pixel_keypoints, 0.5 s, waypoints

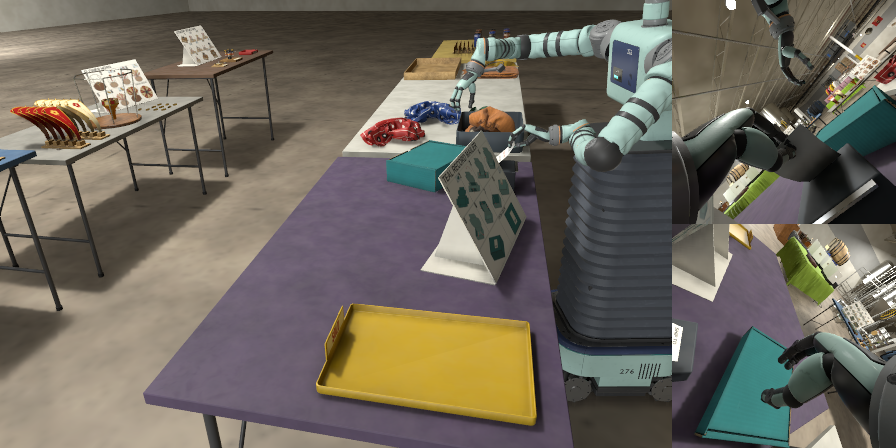R 442 -405 1845, 6 90 43, -87 26 -42, 41, tips 13 12 105, 18 66 105, 4 66 105. L 576 -257 1747, -68 56 48, 69 71 15, 0, tips 13 -37 102, 18 -43 105, 2 -44 105. Base. Camera 698, -6 -90 -43

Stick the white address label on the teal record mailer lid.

R620286526625336523613339527t500500500i500500500m499500500 L702323491673362491669355491t505471482i497526483m503513492 B500500500
